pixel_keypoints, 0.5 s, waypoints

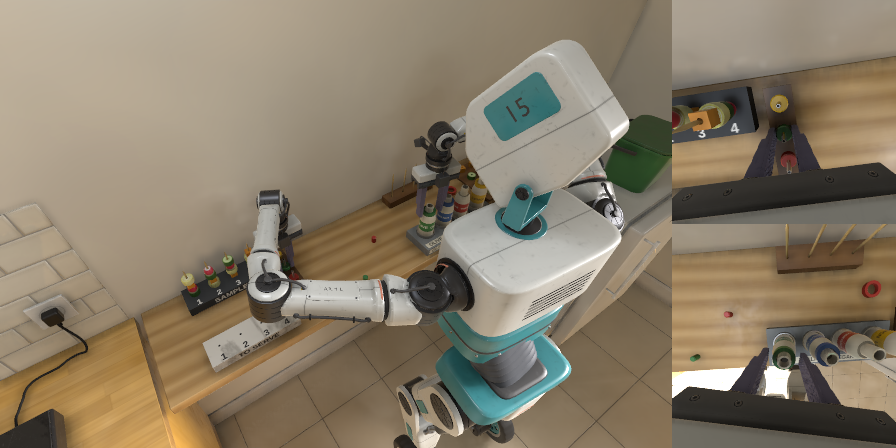R 285 -45 1177, 4 70 71, 94 -27 21, 56. L -156 124 1175, 4 70 71, 84 -41 35, 28. Base. Camera 921, -4 -70 -71

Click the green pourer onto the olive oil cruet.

R603405498587458498608448498 L454499476462538474456542482 B500500500
